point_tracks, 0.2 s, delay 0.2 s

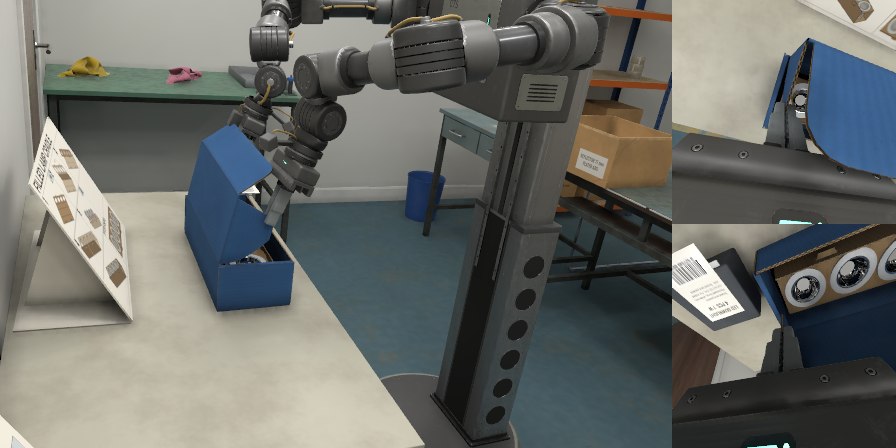R -243 -143 1465, -47 85 23, 27 38 -89, 2. L -122 -12 1182, -45 87 19, -45 -40 80, 2. Base. Camera 633, 11 -92 -38
0: (252.6, 114.8, 1.438)
1: (229.4, 159.8, 1.475)
2: (230.5, 162.6, 1.456)
10: (297.9, 159.2, 1.160)
11: (267.5, 214.3, 1.191)
12: (271.8, 218.9, 1.174)
base: (0.000, 0.000, 0.000)

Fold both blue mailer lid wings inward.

0: (275.1, 139.8, 1.483)
1: (238.7, 175.1, 1.498)
2: (240.1, 177.6, 1.480)
10: (324.4, 188.8, 1.202)
11: (278.8, 232.1, 1.213)
12: (282.5, 236.7, 1.197)
